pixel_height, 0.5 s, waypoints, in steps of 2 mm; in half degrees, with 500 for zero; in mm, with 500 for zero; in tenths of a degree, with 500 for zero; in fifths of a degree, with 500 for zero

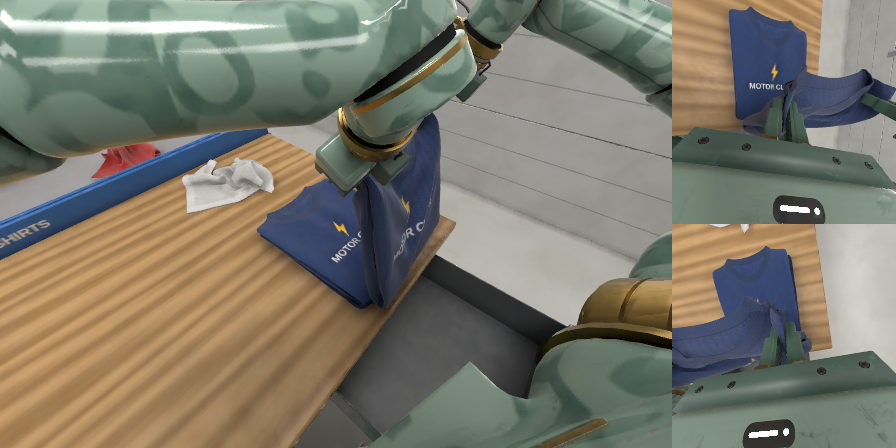R 149 217 478, -34 90 26, 63 1 78, 8. L 29 219 313, -5 81 59, 73 -37 58, 7. Base. Head -31 46. Camera 1333, 0 72 70, 100 0 0

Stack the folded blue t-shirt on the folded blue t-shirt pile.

R351155492509500511496 L294198493498491519497 B500500500 E501500
